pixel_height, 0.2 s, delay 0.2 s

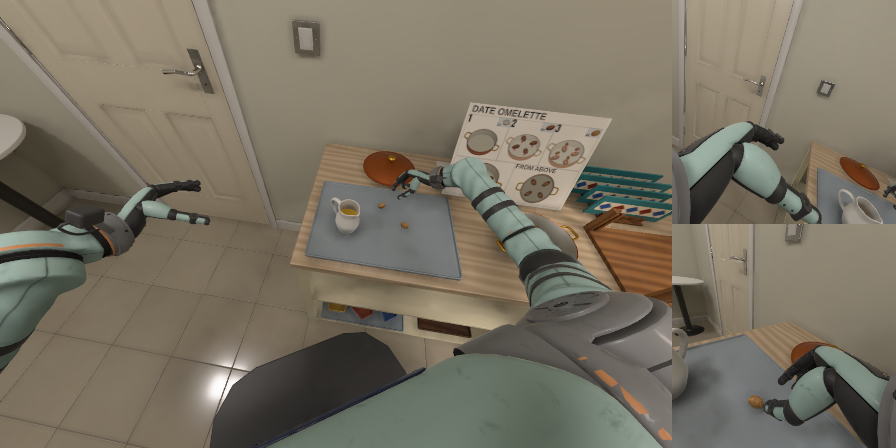R 218 524 504, -55 82 -18, -30 0 95, 14, tips 12 21 104, 13 59 106, 5 36 62. L -240 318 270, 79 45 42, 48 -3 -87, 81, tips 13 10 103, 18 -89 104, 3 -89 105. Base. Camera 604, 3 81 58, 100 -3 0

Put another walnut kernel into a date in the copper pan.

R392193062501494499503t500497500i500500500m500500500 L198201286500500500500 B500500500
